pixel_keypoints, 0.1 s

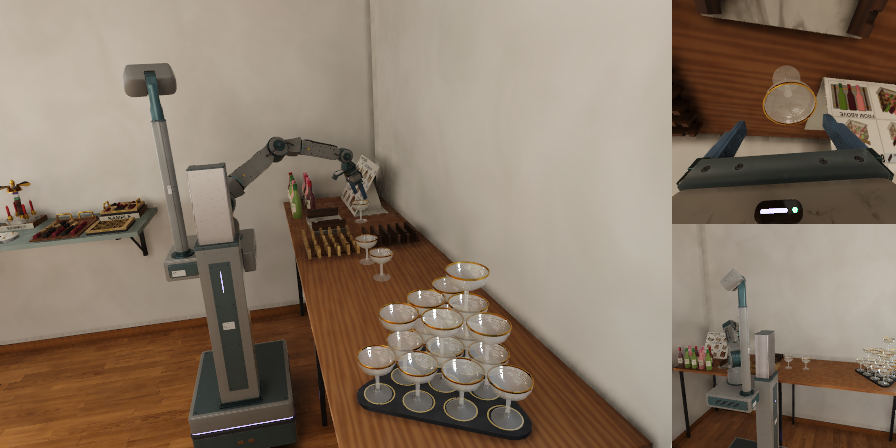R 123 -154 2281, 37 83 41, -37 -28 89, 110. Base. Camera 729, -6 -95 -31

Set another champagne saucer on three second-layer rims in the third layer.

R515428506528462506518453506 B500500500
